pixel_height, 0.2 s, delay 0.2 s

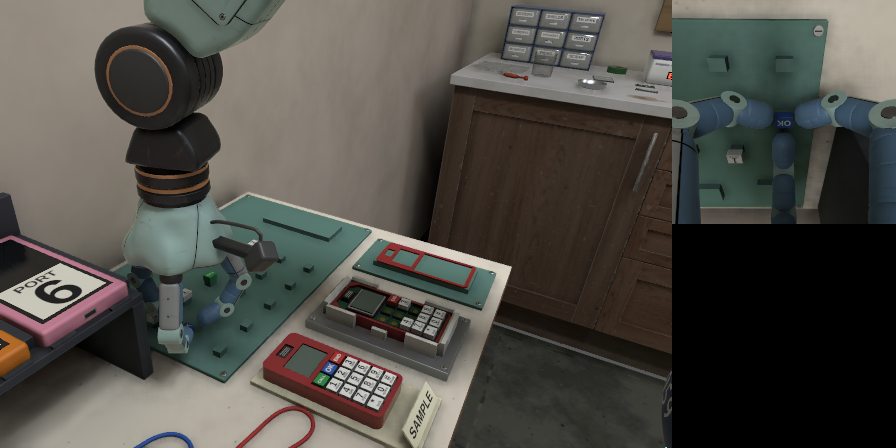R -128 332 390, 0 100 0, -83 0 -55, 19, tips 0 -18 133, 15 9 133, -16 9 133. Base. Camera 345, 3 46 89, 100 -6 0

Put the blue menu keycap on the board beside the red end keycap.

R187329012500500500489t500506500i495497500m505498500 B500500500
